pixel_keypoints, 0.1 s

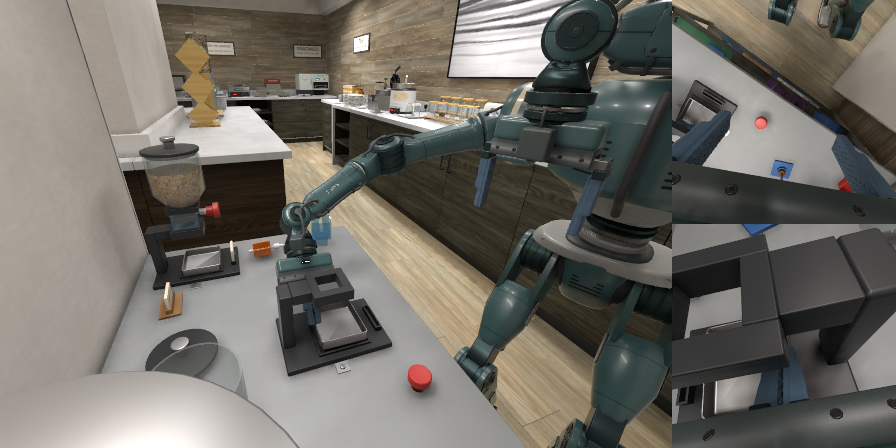R -43 182 581, 22 92 -32, -95 12 -31, 2. L 262 -19 417, -1 90 44, 66 33 -67, 110. Base. Camera 461, 1 -90 -44

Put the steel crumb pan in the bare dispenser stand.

R465552495480640500473642503 L713343501 B500500500
